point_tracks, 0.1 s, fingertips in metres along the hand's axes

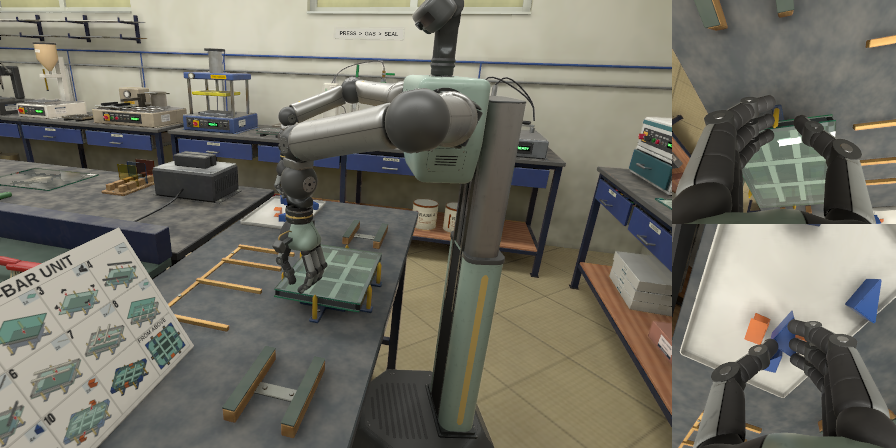R -197 -122 1716, -4 93 36, 91 -12 40, 12, tips 0 -16 145, 23 13 147, 0 14 147, -23 14 147. L -83 128 956, -3 94 35, -87 -19 45, 22, tips 0 21 145, 23 -19 147, 0 -19 146, -23 -18 146. Base. Camera 1456, 3 -93 -36
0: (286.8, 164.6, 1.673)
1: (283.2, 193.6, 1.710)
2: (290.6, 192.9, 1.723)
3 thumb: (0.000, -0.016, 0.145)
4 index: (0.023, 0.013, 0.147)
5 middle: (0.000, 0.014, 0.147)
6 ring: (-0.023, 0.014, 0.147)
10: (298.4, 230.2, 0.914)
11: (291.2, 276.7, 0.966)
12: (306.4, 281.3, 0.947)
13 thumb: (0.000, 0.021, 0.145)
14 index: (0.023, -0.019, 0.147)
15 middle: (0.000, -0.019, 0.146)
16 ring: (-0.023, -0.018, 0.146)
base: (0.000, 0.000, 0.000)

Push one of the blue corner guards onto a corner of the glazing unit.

0: (289.0, 165.6, 1.618)
1: (286.6, 195.3, 1.660)
2: (291.6, 195.1, 1.664)
3 thumb: (0.000, 0.011, 0.130)
4 index: (0.023, -0.001, 0.141)
5 middle: (0.000, 0.000, 0.141)
6 ring: (-0.023, -0.001, 0.141)
10: (298.4, 230.4, 0.914)
11: (291.2, 276.9, 0.966)
12: (306.3, 281.5, 0.947)
13 thumb: (0.000, 0.020, 0.144)
14 index: (0.023, -0.018, 0.146)
15 middle: (0.000, -0.019, 0.147)
16 ring: (-0.023, -0.019, 0.146)
